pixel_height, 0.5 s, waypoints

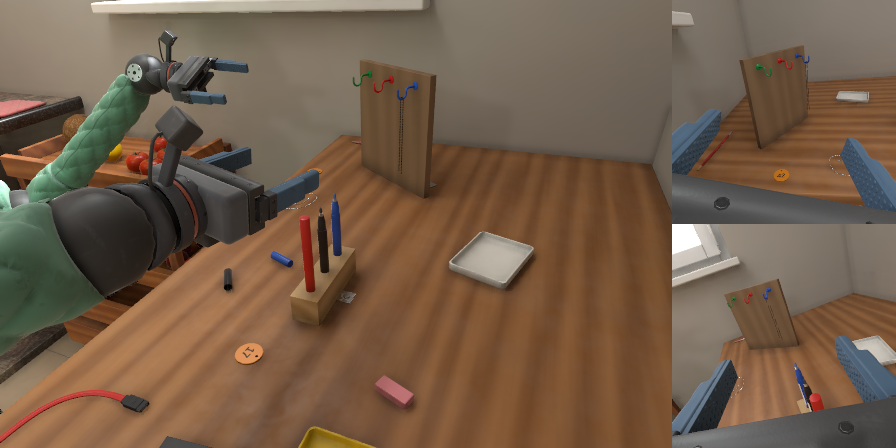R -79 196 476, 58 6 81, 81 8 -58, 90. L -233 210 1001, 96 7 -27, -27 33 -90, 110. Camera 417, -2 49 87, 100 4 0

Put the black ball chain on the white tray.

R308143216493496507490 L231082207500500500500
